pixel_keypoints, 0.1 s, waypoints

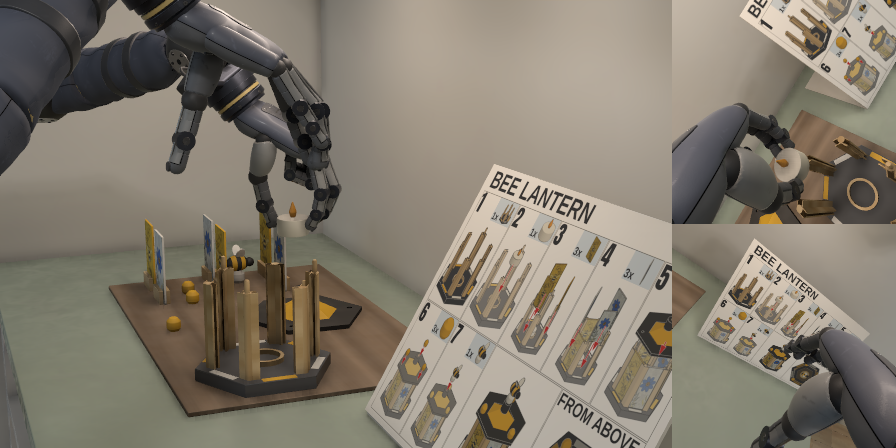R -78 -58 966, 1 98 22, 97 -6 25, 96, tips 15 -12 123, 21 106 124, 4 106 125, -13 107 122, -28 104 102. L -50 -8 1301, 3 96 29, -99 -1 14, 31, tips 15 -23 124, 24 -69 126, 6 -69 125, -10 -43 57, -22 -42 52. Camera 470, -1 -98 -22

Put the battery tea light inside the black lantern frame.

R405188500342403500474393500 L420354491409506491439508492t501490498i499506499m500504499r500499499l500500500
